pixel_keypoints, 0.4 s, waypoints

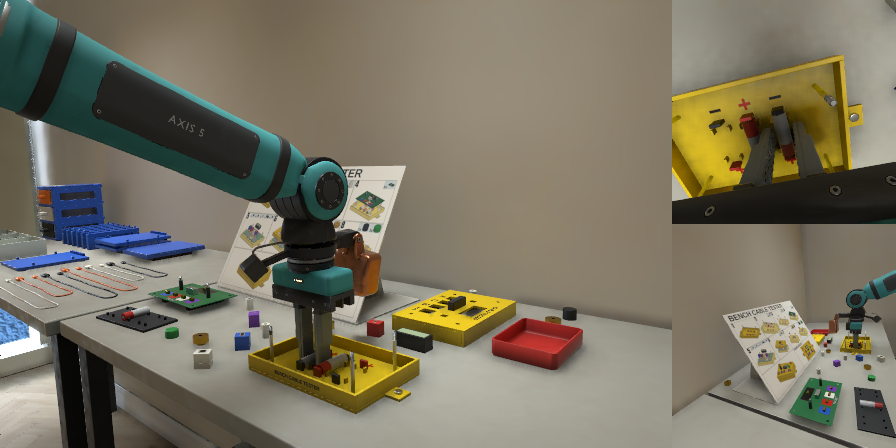R -29 176 678, 3 99 14, -74 -7 67, 22. Camera 281, -3 -99 -13

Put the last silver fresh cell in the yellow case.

R474558498488691501468681497
